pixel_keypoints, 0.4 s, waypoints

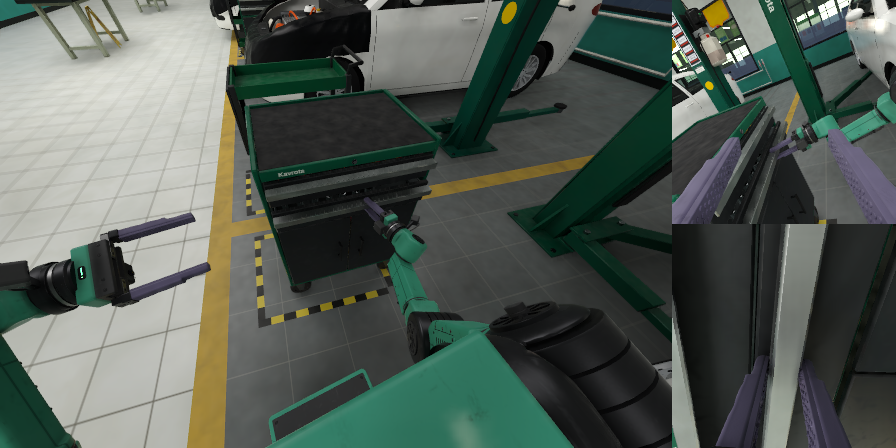R 111 -68 807, -47 -59 66, 5 72 69, 26. L -229 31 367, 87 -33 37, 45 85 -29, 80. Camera 1327, 0 -64 -77

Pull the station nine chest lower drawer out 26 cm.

R563530427539490440539501432 L263575495366571495349489495
